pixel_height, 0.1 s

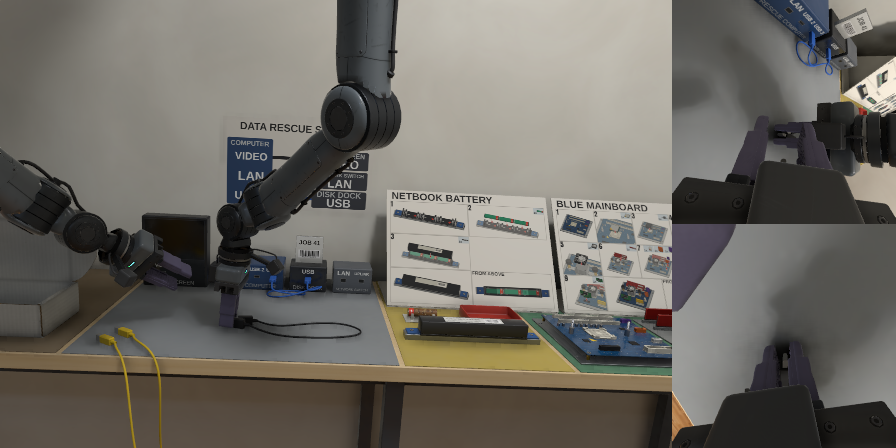R -201 395 932, -10 100 1, 4 0 100, 14. L -302 309 929, 62 54 57, 71 -69 -12, 33. Base. Camera 411, 1 19 98, 100 -5 0

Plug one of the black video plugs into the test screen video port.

R227318017500500500486
